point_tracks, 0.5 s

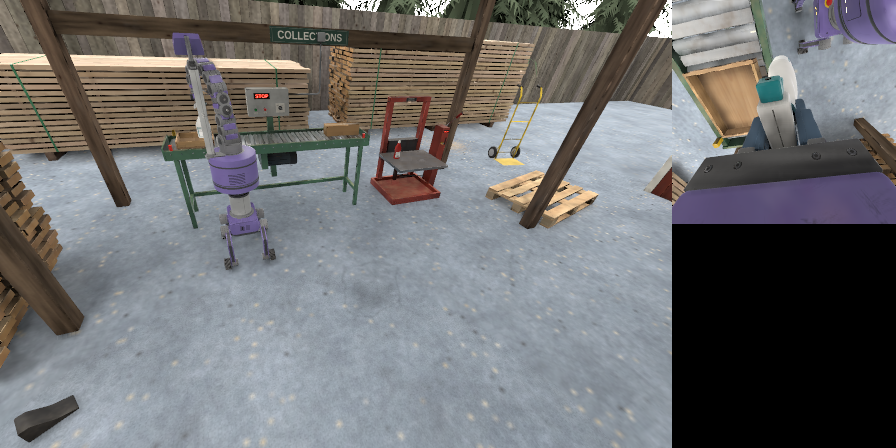R -1065 -893 2190, -6 82 57, 36 55 -75, 33. Base. Camera 1291, 6 -81 -58
0: (195.3, 92.1, 2.121)
1: (198.8, 108.0, 2.209)
2: (198.7, 109.6, 2.170)
base: (0.000, 0.000, 0.000)

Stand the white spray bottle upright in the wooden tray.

0: (195.2, 91.8, 2.120)
1: (198.7, 107.7, 2.206)
2: (198.7, 109.2, 2.170)
base: (0.005, 0.085, 0.002)
